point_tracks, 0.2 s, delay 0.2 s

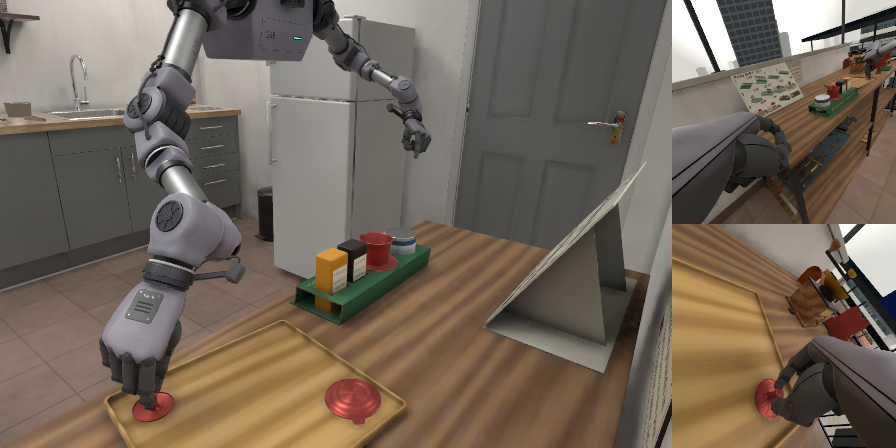R -241 217 566, -20 91 35, -13 33 -93, 2, tips 15 34 124, 21 58 126, 5 44 66, -12 41 59, -27 38 54. L 230 -219 1419, -33 94 -1, -46 -16 87, 0, tips 33 -78 95, 26 -111 121, 5 -40 64, -11 -38 59, -27 -36 55. Base. Camera 435, 3 -94 -34
0: (153.6, 312.9, 0.523)
1: (153.3, 384.9, 0.576)
2: (144.2, 396.8, 0.555)
3: (0.015, 0.034, 0.124)
4: (0.021, 0.058, 0.126)
5: (0.005, 0.044, 0.066)
6: (-0.012, 0.041, 0.059)
7: (-0.027, 0.038, 0.054)
10: (417.9, 121.1, 1.420)
11: (403.8, 155.7, 1.428)
12: (407.5, 155.8, 1.411)
13: (0.033, -0.078, 0.095)
14: (0.026, -0.111, 0.121)
15: (0.005, -0.040, 0.064)
16: (-0.011, -0.038, 0.059)
17: (-0.027, -0.036, 0.055)
base: (0.000, 0.000, 0.000)

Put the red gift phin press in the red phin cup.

0: (171.5, 288.6, 0.536)
1: (168.0, 362.5, 0.587)
2: (161.7, 372.3, 0.568)
3: (0.017, 0.039, 0.123)
4: (0.021, 0.054, 0.124)
5: (0.005, 0.044, 0.067)
6: (-0.012, 0.041, 0.060)
10: (417.9, 121.0, 1.420)
11: (403.8, 155.7, 1.428)
12: (407.5, 155.8, 1.411)
16: (-0.011, -0.038, 0.058)
17: (-0.027, -0.037, 0.055)
